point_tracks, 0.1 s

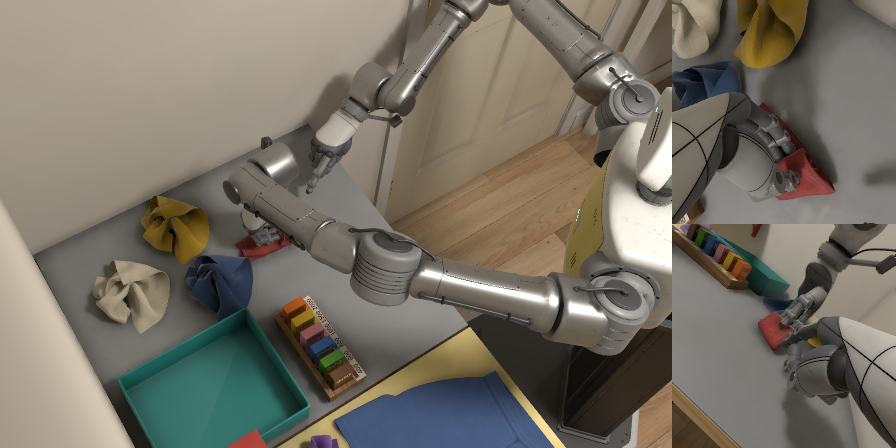R -28 -112 1799, -28 70 66, -61 40 -68, 0, tips 27 86 101, 32 119 131, 5 44 71, -10 41 63. L -125 -4 1715, 42 28 87, 81 -55 -21, 20, tips 16 -32 134, 25 -69 135, 7 -69 135, -12 -69 131. Base. Camera 1504, 6 -52 -85
0: (337.6, 132.3, 1.720)
1: (325.5, 172.0, 1.806)
2: (320.0, 175.1, 1.792)
3: (0.027, 0.086, 0.101)
4: (0.032, 0.119, 0.131)
5: (0.005, 0.044, 0.071)
6: (-0.010, 0.041, 0.063)
10: (248.1, 204.6, 1.611)
11: (284.1, 216.0, 1.711)
12: (269.2, 226.3, 1.719)
13: (0.016, -0.032, 0.134)
14: (0.025, -0.069, 0.135)
15: (0.007, -0.069, 0.135)
16: (-0.012, -0.069, 0.131)
base: (0.000, 0.000, 0.000)

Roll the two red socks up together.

0: (337.7, 132.3, 1.720)
1: (325.6, 171.9, 1.806)
2: (320.1, 175.1, 1.792)
3: (0.028, 0.086, 0.102)
5: (0.006, 0.043, 0.070)
10: (250.7, 202.1, 1.608)
11: (283.7, 216.3, 1.711)
12: (266.9, 226.9, 1.717)
13: (0.016, -0.031, 0.134)
14: (0.025, -0.070, 0.135)
15: (0.007, -0.070, 0.135)
16: (-0.012, -0.070, 0.131)
